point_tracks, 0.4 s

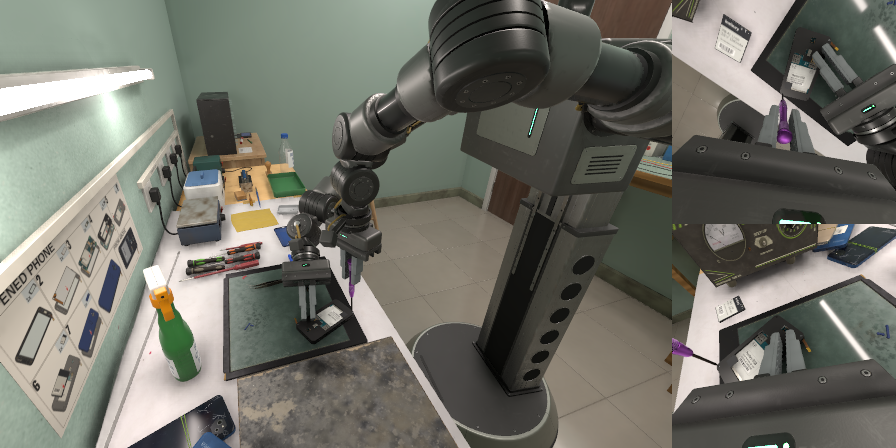R -61 199 668, 9 86 -51, -99 5 -9, 8. L 32 108 641, 0 88 48, -70 -34 63, 16. Camera 521, 0 -88 -48
0: (305.1, 263.0, 0.729)
1: (313.7, 313.0, 0.669)
2: (301.0, 314.0, 0.666)
10: (351.7, 224.3, 0.584)
11: (344.1, 270.5, 0.652)
12: (356.5, 278.1, 0.630)

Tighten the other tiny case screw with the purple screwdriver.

0: (305.2, 263.8, 0.730)
1: (314.1, 313.8, 0.671)
2: (300.9, 314.9, 0.668)
10: (352.6, 224.3, 0.581)
11: (346.2, 274.7, 0.638)
12: (355.8, 274.3, 0.639)
